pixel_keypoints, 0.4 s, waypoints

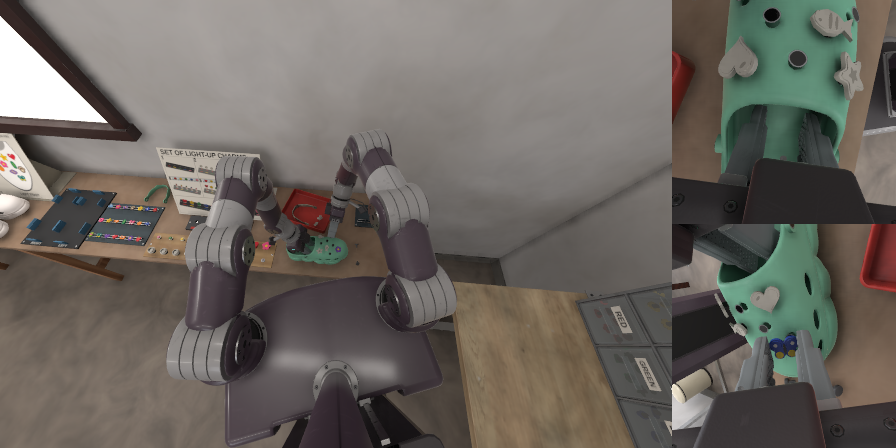R -16 32 881, -23 85 48, 5 -48 88, 23. L -104 99 911, 42 47 78, -8 87 -48, 30. Base. Head -13 61. Camera 897, 0 -48 -87

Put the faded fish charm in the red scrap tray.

R502470503495513514495510491 L457516501473543501474526501 B500500500
